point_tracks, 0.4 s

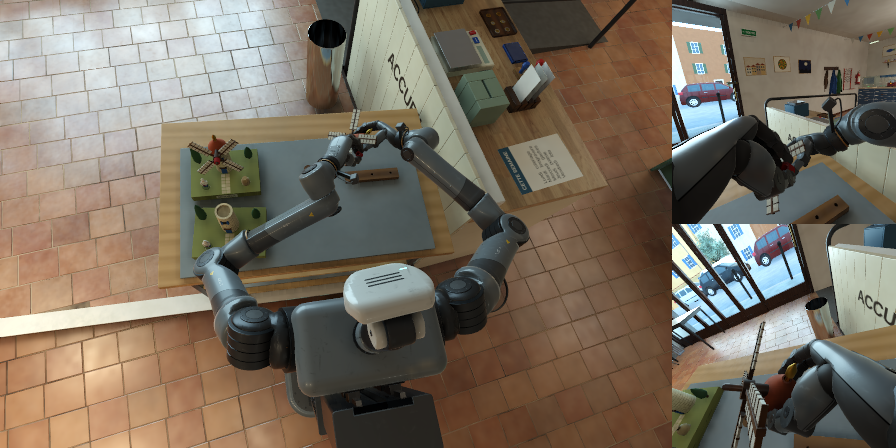R 79 -275 1192, -88 33 35, -7 -81 58, 50, tips 17 13 124, 26 79 125, 6 79 125, -14 42 56. L 65 -206 1064, 51 3 86, -1 100 -3, 7, tips 17 -35 123, 25 -58 124, 6 -58 124, -14 -42 56. Base. Camera 1184, 10 -35 -93
0: (392.6, 124.5, 1.149)
1: (360.0, 147.2, 1.171)
2: (357.6, 132.9, 1.212)
3: (0.017, 0.013, 0.124)
4: (0.026, 0.079, 0.125)
5: (0.006, 0.079, 0.125)
6: (-0.014, 0.042, 0.056)
10: (336.4, 144.2, 0.961)
11: (357.1, 157.8, 1.063)
12: (357.2, 148.7, 1.064)
13: (0.017, -0.035, 0.123)
14: (0.025, -0.058, 0.124)
15: (0.006, -0.058, 0.124)
16: (-0.014, -0.042, 0.056)
base: (0.000, 0.000, 0.000)

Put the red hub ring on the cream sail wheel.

0: (392.7, 124.3, 1.149)
1: (359.9, 145.5, 1.175)
2: (358.0, 134.2, 1.207)
3: (0.020, 0.041, 0.119)
4: (0.026, 0.065, 0.123)
5: (0.005, 0.066, 0.122)
6: (-0.013, 0.042, 0.056)
10: (319.2, 130.2, 0.990)
11: (342.7, 137.8, 1.090)
12: (341.6, 131.3, 1.090)
13: (0.019, -0.053, 0.117)
14: (0.024, -0.048, 0.120)
15: (0.006, -0.050, 0.120)
16: (-0.013, -0.042, 0.056)
